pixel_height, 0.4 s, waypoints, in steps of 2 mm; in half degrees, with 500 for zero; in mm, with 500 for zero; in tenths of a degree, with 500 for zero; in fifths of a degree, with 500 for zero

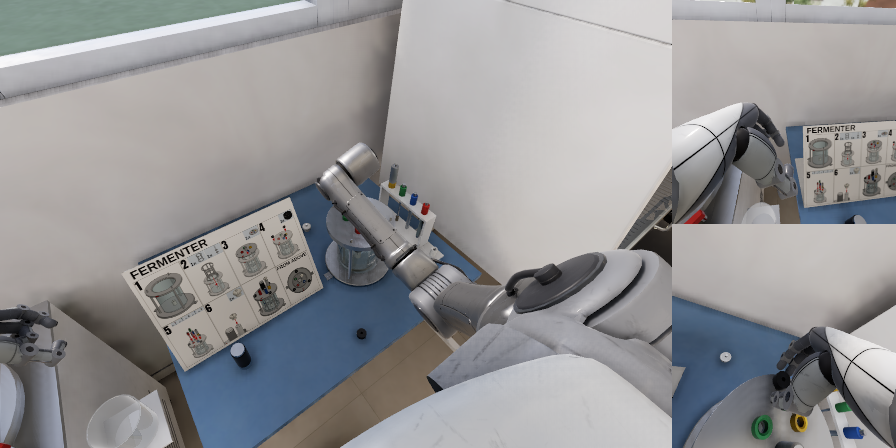R 23 650 681, 1 100 -1, -14 1 99, 34, tips 15 26 134, 26 77 135, 6 75 135, -11 43 68. L -438 495 209, 40 82 41, 72 0 -70, 18, tips 16 -27 122, 18 -75 123, 7 -47 80, -11 -43 71. Base. Head -34 48. Camera 1618, 0 74 67, 100 0 0

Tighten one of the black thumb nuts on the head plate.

R343197484499397502490t501505500i500494500m500494500r500500503 L057333561500500500501t500500500i500500500m500500500r500499500 B500500500 E500500
